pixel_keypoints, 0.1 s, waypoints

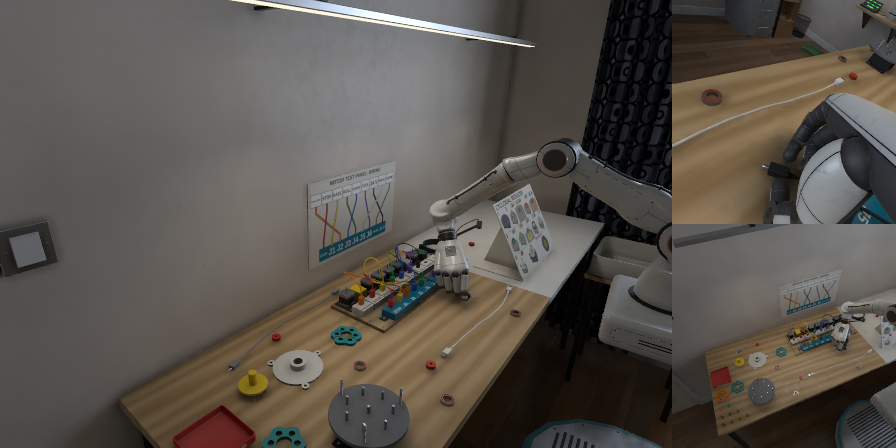R 435 245 1387, 24 93 30, -20 35 -92, 13, tips 24 43 155, 24 91 157, 9 62 106, -14 57 94, -31 56 85. Base. Camera 717, 1 -94 -35

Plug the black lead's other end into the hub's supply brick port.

R616560501625604495626608502t500499500i500499500m500500500r500500500l500500500 B500500500
